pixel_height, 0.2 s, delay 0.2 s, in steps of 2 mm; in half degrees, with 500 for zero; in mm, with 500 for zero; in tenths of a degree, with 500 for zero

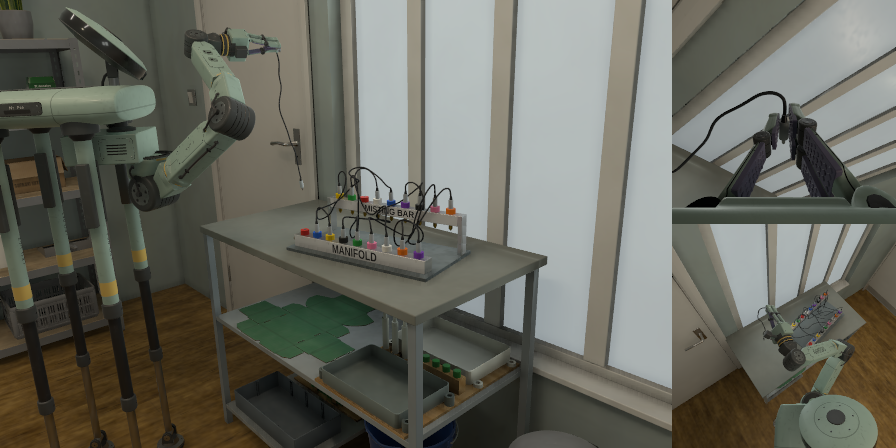R -195 -75 1820, 89 4 46, 29 -82 -50, 11. Base. Camera 1313, -1 27 96, 100 4 0

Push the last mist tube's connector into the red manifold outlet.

R272045694500500500489 B500500500
